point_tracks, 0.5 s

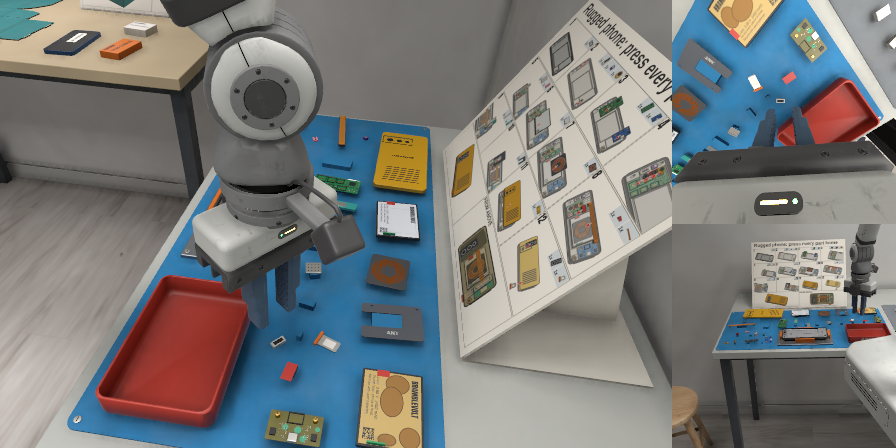R -60 76 439, -6 77 63, -72 40 -56, 22. Camera 407, 5 -77 -64
0: (267.3, 201.9, 0.364)
1: (288.5, 293.1, 0.451)
2: (253.1, 315.1, 0.428)

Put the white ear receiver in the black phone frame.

0: (271.2, 229.5, 0.392)
1: (290.8, 310.8, 0.479)
2: (256.9, 331.4, 0.456)
